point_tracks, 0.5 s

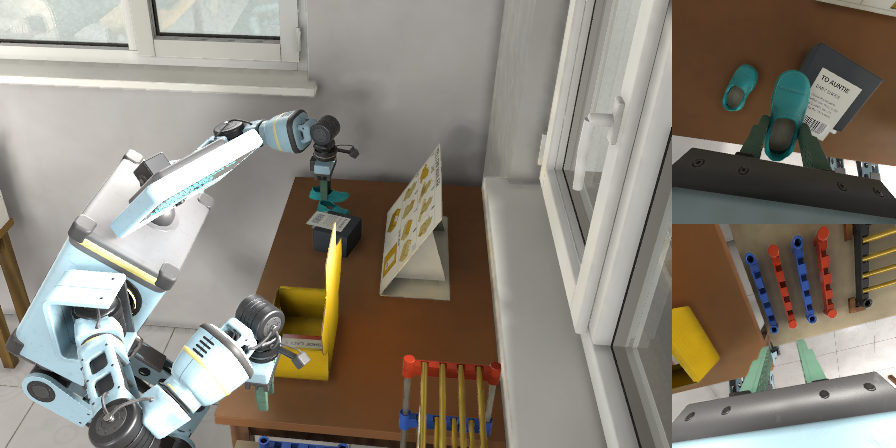R -143 350 1454, 0 84 55, -17 54 -82, 36. L -30 -97 2170, 0 83 56, -18 55 -81, 41. Base. Camera 1253, -1 -83 -55
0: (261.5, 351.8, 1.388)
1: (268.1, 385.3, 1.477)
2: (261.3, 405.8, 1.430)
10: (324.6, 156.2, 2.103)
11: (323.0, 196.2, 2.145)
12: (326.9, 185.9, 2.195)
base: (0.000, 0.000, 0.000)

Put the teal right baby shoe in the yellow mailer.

0: (261.6, 352.0, 1.388)
1: (268.2, 385.4, 1.477)
2: (261.3, 405.9, 1.430)
10: (310.2, 172.4, 2.000)
11: (308.9, 213.4, 2.045)
12: (312.6, 203.7, 2.089)
